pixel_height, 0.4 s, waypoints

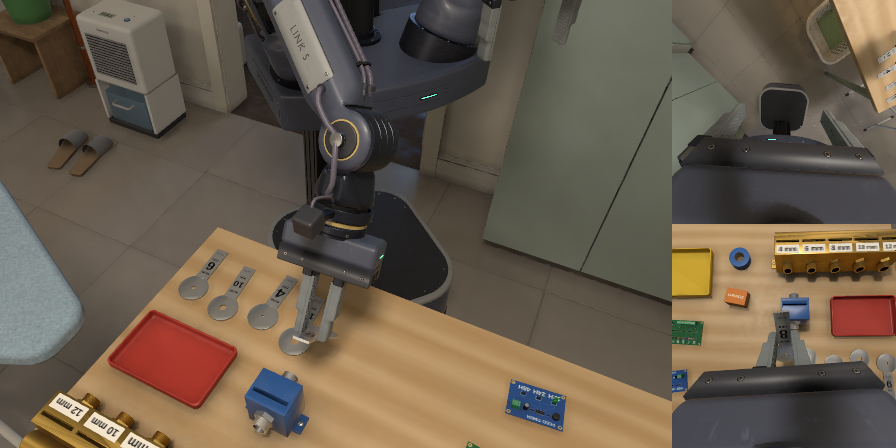R -26 557 385, -23 84 -49, -92 -3 39, 19. L 253 368 712, 0 100 0, -93 0 -37, 110. Camera 677, 0 71 71, 100 0 0

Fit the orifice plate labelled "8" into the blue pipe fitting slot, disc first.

R282341136450504521481 L523041310500500500500
